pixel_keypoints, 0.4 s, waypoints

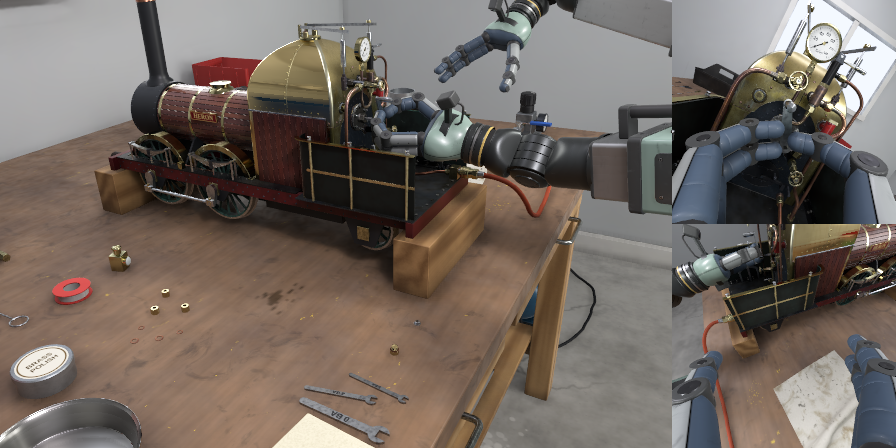R 253 -270 1062, -62 77 -16, -61 -34 71, 126, tips 0 -75 146, 12 74 147, -12 74 147. L 65 -166 885, -86 -33 40, 50 -72 47, 3, tips 0 12 129, 12 -8 130, -12 -9 131. Camera 463, -4 -90 -44

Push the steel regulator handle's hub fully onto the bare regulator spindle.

R672212500 L608368505539331503533342505t500489493i500505498m500511493
